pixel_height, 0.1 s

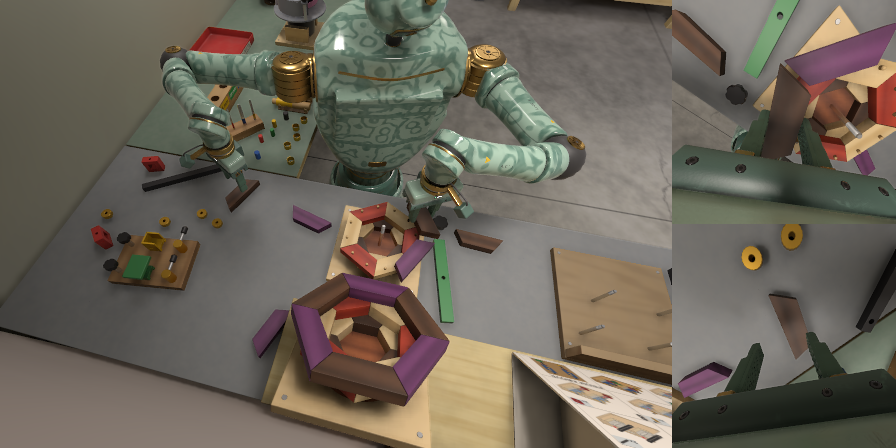R -280 698 544, 0 100 0, -72 0 69, 56. L 200 649 402, 0 100 0, -96 0 -27, 36. Base. Camera 790, -1 87 50, 100 1 0

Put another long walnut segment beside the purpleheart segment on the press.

R233179080500487501500 L421214141500500500490 B500500500
